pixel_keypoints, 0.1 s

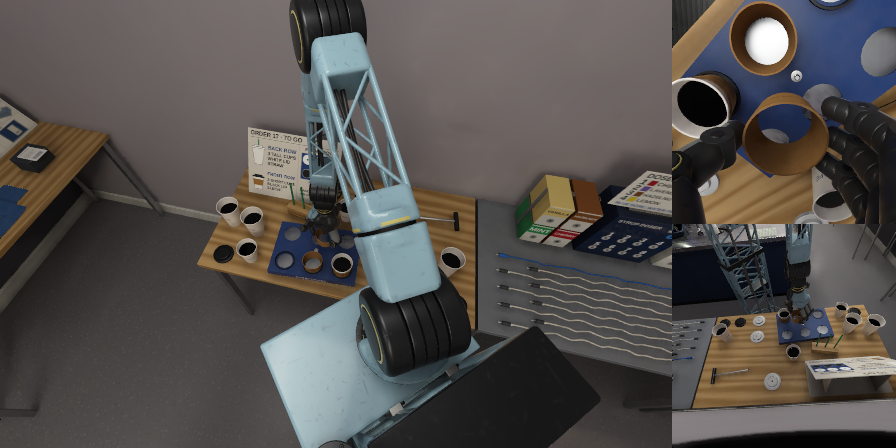R -38 40 1179, -1 52 85, -57 -71 42, 71, tips 0 -47 176, 30 43 178, 0 48 178, -30 43 178. Base. Camera 1176, 0 -54 -84

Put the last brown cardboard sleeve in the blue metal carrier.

R472495492480531495468509490t500503500i500500500m500495500r500500500 B500500500
